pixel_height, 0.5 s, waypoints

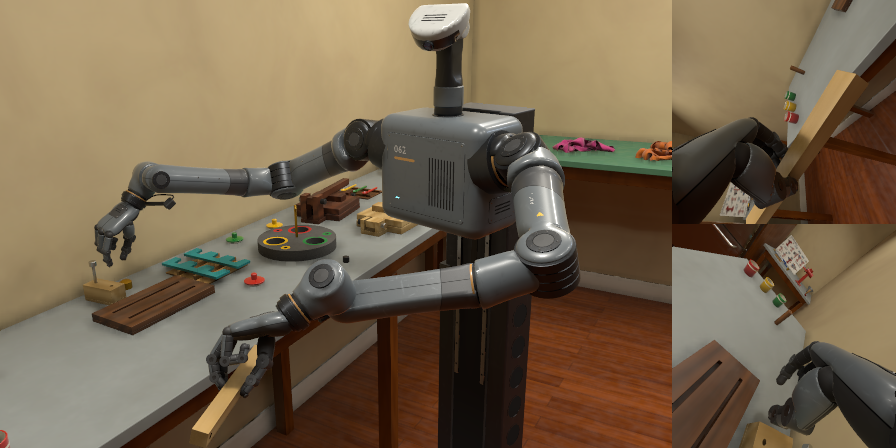R -574 565 1506, -21 98 8, -58 -5 -81, 16, tips 17 23 124, 26 69 125, 6 44 75, -13 40 66. L -185 567 908, -31 82 -48, 95 23 -22, 19, tips 17 -28 123, 25 -64 124, 6 -63 124, -14 -42 57. Base. Camera 712, -1 31 95, 100 4 0

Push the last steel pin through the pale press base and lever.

R095238174514498549505t500496500i501504500m500500499r500500500 L233383146500500500486t503470488i499515494m500515493r500500500 B500500500
